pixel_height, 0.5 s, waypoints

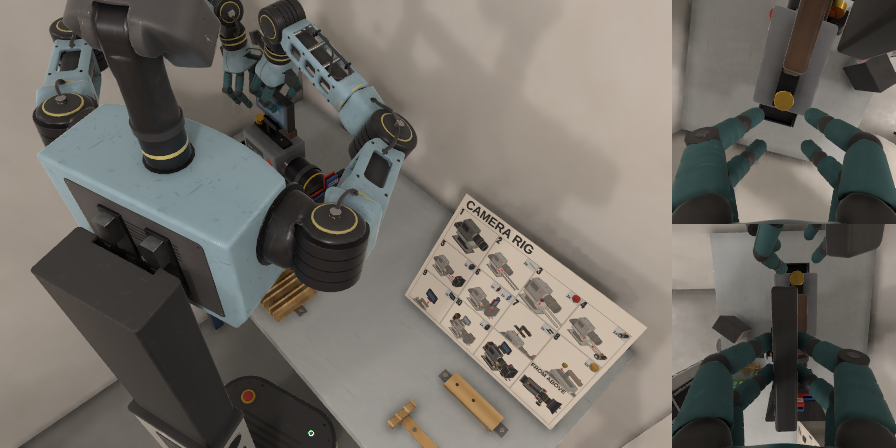R -135 738 939, -17 97 19, 77 0 64, 13, tips 19 -14 129, 19 15 131, -19 15 131, -19 -14 130. L -210 820 1057, 14 99 -10, -55 -1 -83, 38, tips 19 27 131, 19 -27 131, -19 -26 131, -19 26 131. Base. Camera 1113, 0 78 62, 100 0 0

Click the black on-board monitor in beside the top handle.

R279097370502499499488t500525486i500461473m500462472r500538473 L249094293500500500499t500500500i500500500m500500500r500500500 B500500500
